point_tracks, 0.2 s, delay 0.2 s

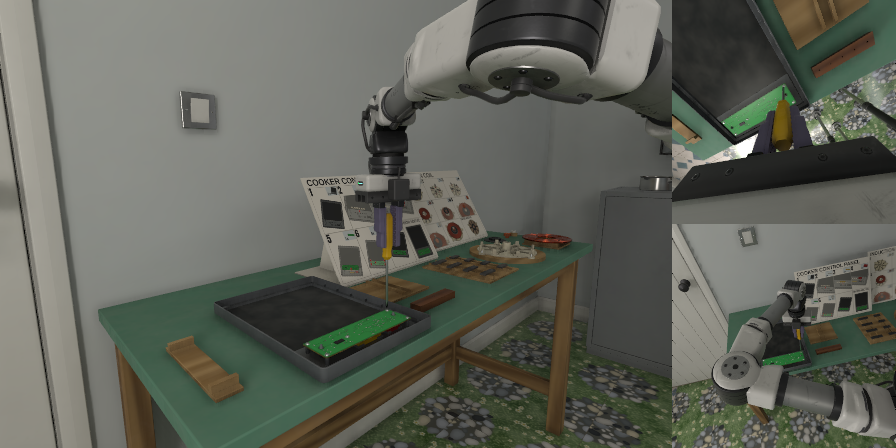R 96 30 685, 2 99 16, 91 -9 40, 19. Base. Camera 299, -2 -99 -16
0: (387.2, 173.5, 0.666)
1: (378.2, 240.3, 0.678)
2: (396.2, 238.1, 0.693)
base: (0.000, 0.000, 0.000)

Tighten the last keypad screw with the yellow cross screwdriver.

0: (386.5, 176.5, 0.667)
1: (379.0, 242.6, 0.683)
2: (394.0, 241.5, 0.689)
